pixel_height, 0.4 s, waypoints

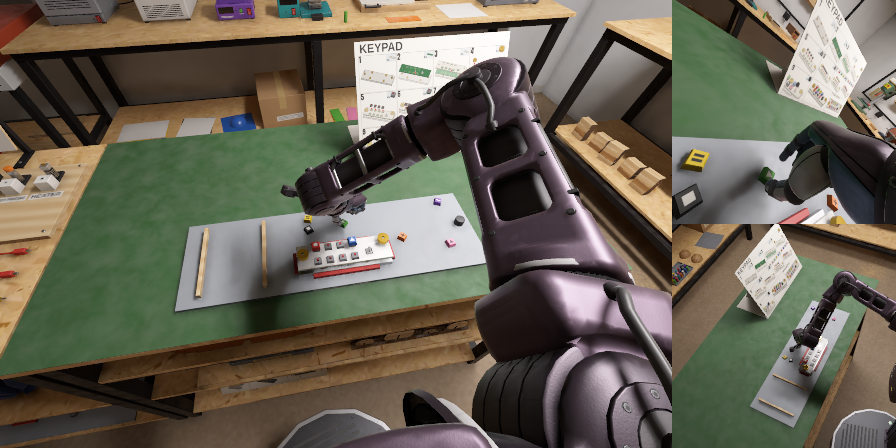R 17 519 436, 3 100 4, 54 -5 84, 16, tips 13 19 105, 13 59 105, 6 37 62, -8 34 56, -18 33 50. Base. Head -24 52. Camera 561, 0 78 62, 100 0 0

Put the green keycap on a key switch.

R342219021500504500501t500500500i500501500m500500500r500500500l501500499 B500500500 E501500
